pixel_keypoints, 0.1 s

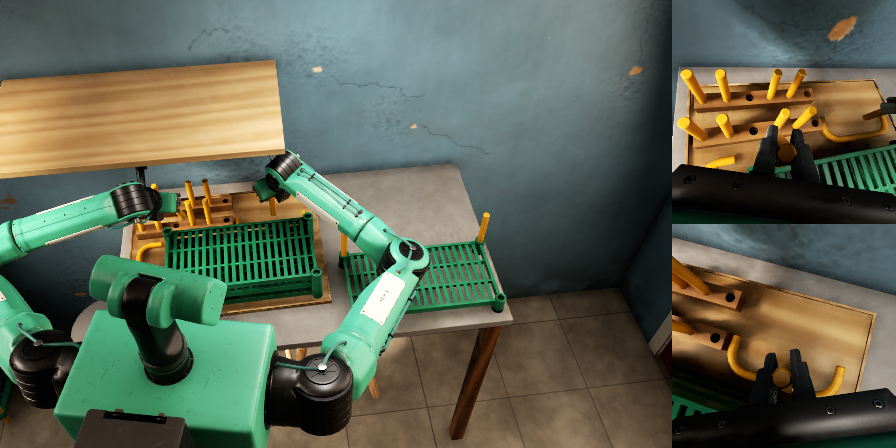R -177 -78 1729, -25 26 93, 83 -44 35, 15. L -415 -56 1629, 20 -3 98, 98 6 -20, 15. Base. Camera 1363, 0 -66 -75

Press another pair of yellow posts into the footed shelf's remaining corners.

R460434496449458498456453495 L318476483349471482342470481 B500500500
